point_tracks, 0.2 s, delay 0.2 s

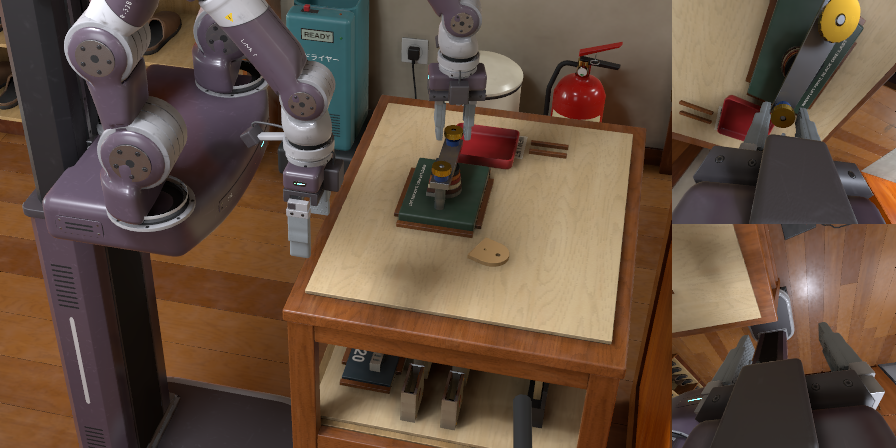R -37 4 1608, 0 80 60, -25 58 -78, 94. L 205 -163 1957, 0 80 60, -100 1 -1, 38. Base. Camera 1162, -1 -80 -60
0: (308.0, 155.9, 1.536)
1: (319.6, 203.2, 1.652)
2: (298.6, 249.6, 1.564)
10: (456.6, 68.9, 1.885)
11: (435.6, 129.8, 1.957)
12: (468.6, 129.6, 1.957)
base: (0.000, 0.000, 0.000)

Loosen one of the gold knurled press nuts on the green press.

0: (308.1, 155.9, 1.536)
1: (319.7, 203.3, 1.652)
2: (298.6, 249.6, 1.564)
10: (456.6, 68.9, 1.885)
11: (441.4, 122.8, 1.975)
12: (463.2, 136.9, 1.938)
